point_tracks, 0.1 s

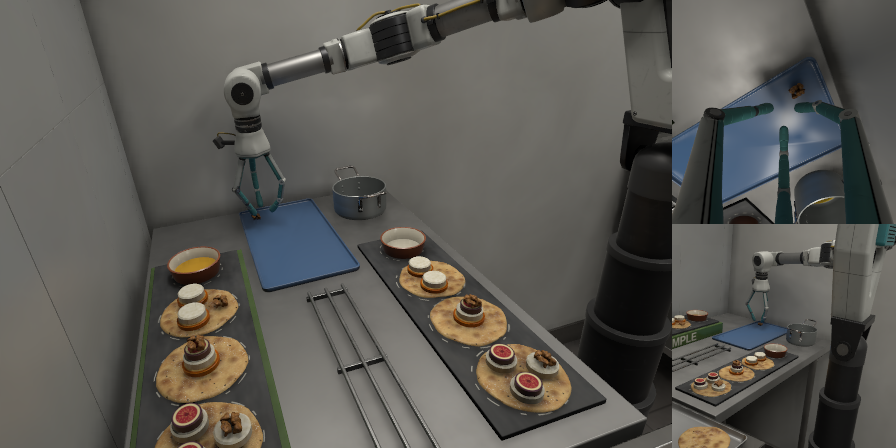R -185 -42 1107, 6 86 51, 65 -42 63, 37, tips 0 -25 199, 22 13 199, -22 12 199. Base. Camera 499, -7 -89 -45
0: (253.8, 161.8, 1.046)
1: (252.4, 210.9, 1.089)
2: (269.7, 201.8, 1.125)
3: (0.000, -0.025, 0.199)
4: (0.022, 0.013, 0.199)
5: (-0.022, 0.012, 0.199)
base: (0.000, 0.000, 0.000)

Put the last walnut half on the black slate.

0: (246.9, 162.2, 1.072)
1: (245.2, 209.9, 1.116)
2: (262.2, 201.1, 1.153)
4: (0.022, 0.012, 0.199)
5: (-0.021, 0.012, 0.199)
